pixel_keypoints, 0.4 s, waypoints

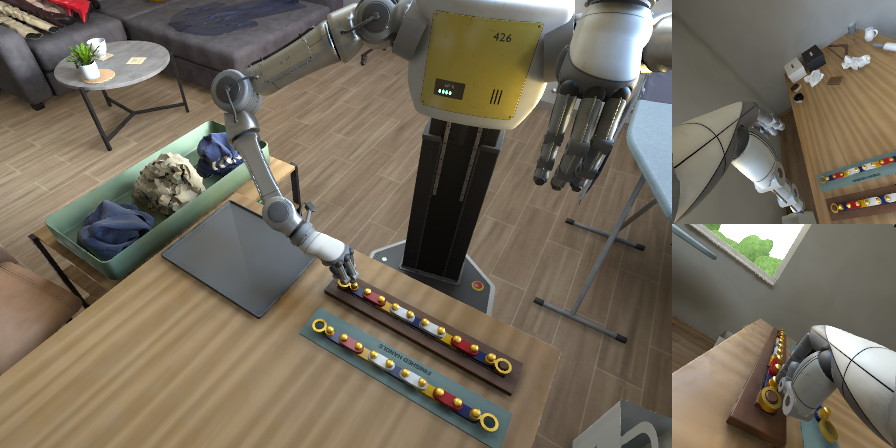R 34 134 1005, 38 79 48, 73 6 -68, 0, tips 22 47 87, 19 52 135, 6 47 80, -10 43 71. L 255 -93 488, 1 71 71, 37 -66 66, 104, tips 9 10 133, 25 -112 135, 6 -113 135, -11 -113 131. Base. Camera 863, -1 -71 -71

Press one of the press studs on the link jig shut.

R495523497511579498517581498t500500500i501492497m500500500r500501501 L758227500 B500500500
